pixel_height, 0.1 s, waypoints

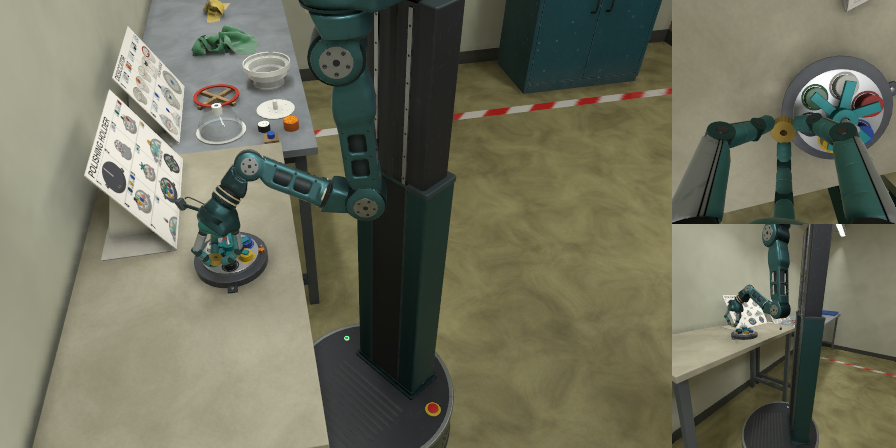R -318 924 970, -23 97 -5, 69 19 70, 26, tips 0 -21 152, 18 10 152, -19 11 151. Base. Camera 1018, -3 65 76, 100 4 0

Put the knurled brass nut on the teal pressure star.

R221227126505502476486t500516493i480489489m517491491 B500500500
